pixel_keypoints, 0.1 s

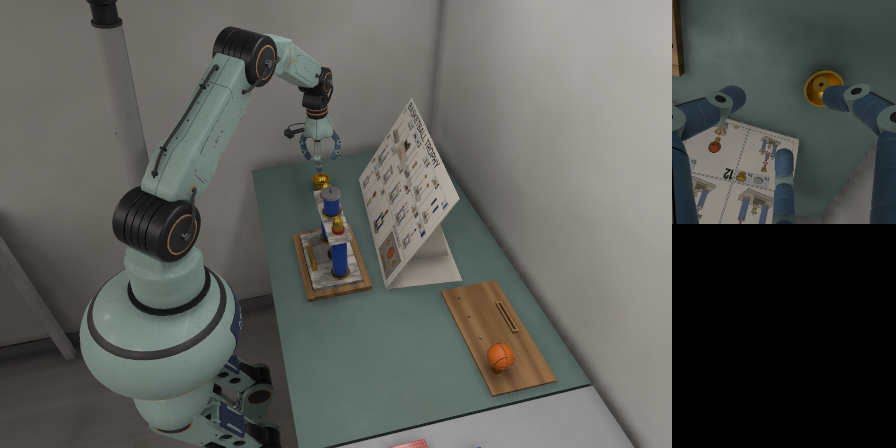R -47 -192 1514, 4 75 66, 6 -66 75, 68, tips 0 -42 146, 37 21 146, -36 21 147. Base. Camera 1010, -4 -75 -66

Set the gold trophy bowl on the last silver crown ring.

R480357534481421532484394534t500500500i500500500m500499500 B500500500
